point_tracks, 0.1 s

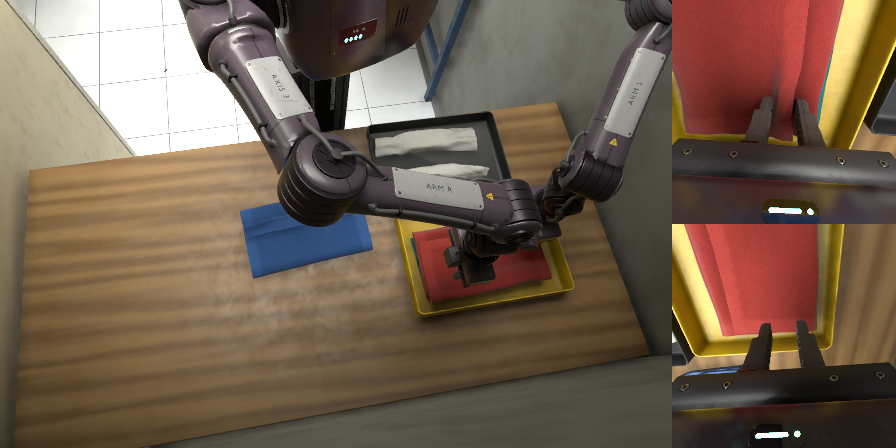R 241 85 918, -3 33 94, 18 93 -32, 26. L 406 13 1021, -3 33 94, -18 -93 32, 24. Base. Camera 1012, 3 -33 -94
0: (474.6, 248.9, 0.805)
1: (452.5, 254.6, 0.925)
2: (458.4, 276.4, 0.911)
10: (542.1, 209.6, 0.908)
11: (514.5, 219.6, 1.028)
12: (520.5, 238.1, 1.014)
base: (0.000, 0.000, 0.000)

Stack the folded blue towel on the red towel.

0: (474.5, 248.8, 0.804)
1: (452.4, 254.5, 0.925)
2: (458.4, 276.4, 0.910)
10: (544.5, 206.2, 0.894)
11: (516.4, 216.7, 1.015)
12: (522.4, 235.5, 1.000)
